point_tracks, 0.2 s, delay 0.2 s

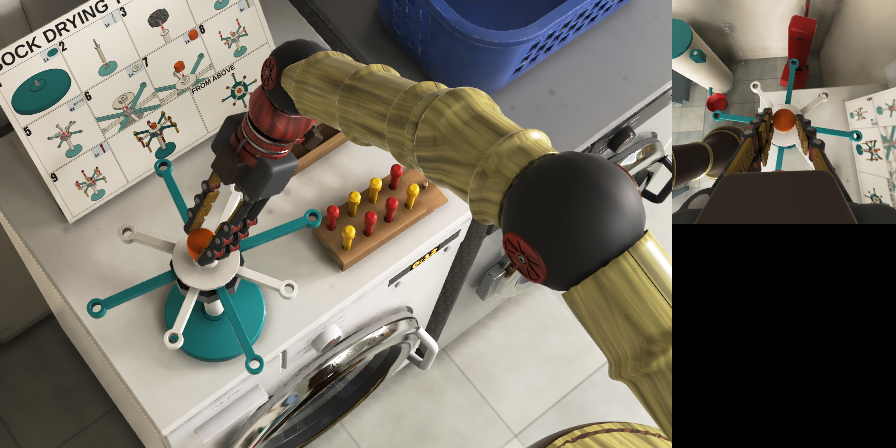R -162 13 1312, -45 62 65, -59 -74 31, 36. Base. Camera 1496, 5 -41 -91
0: (243.0, 170.5, 1.235)
1: (218.1, 249.8, 1.304)
2: (193.5, 216.6, 1.321)
base: (0.000, 0.000, 0.000)

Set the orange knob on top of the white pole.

0: (243.9, 171.8, 1.238)
1: (216.9, 248.0, 1.309)
2: (196.6, 220.6, 1.323)
